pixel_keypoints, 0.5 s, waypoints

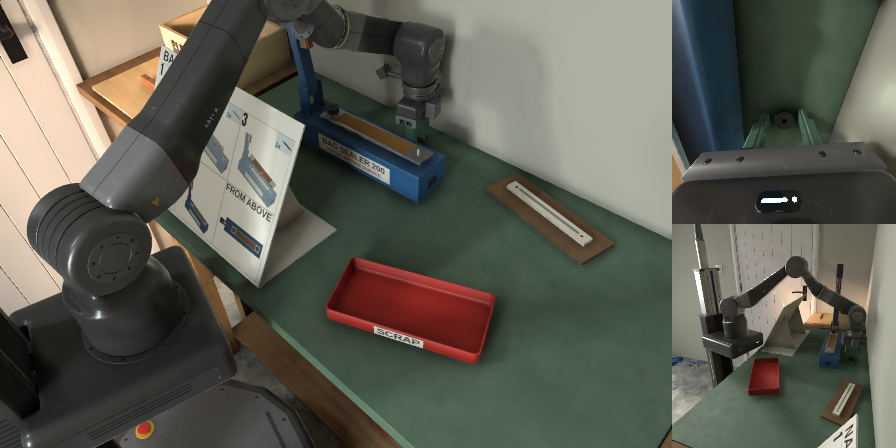R 178 -183 1180, 8 71 70, 55 -62 56, 41. Base. Camera 736, -7 -70 -71

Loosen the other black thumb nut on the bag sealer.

R568261454554343468577322461 B500500500
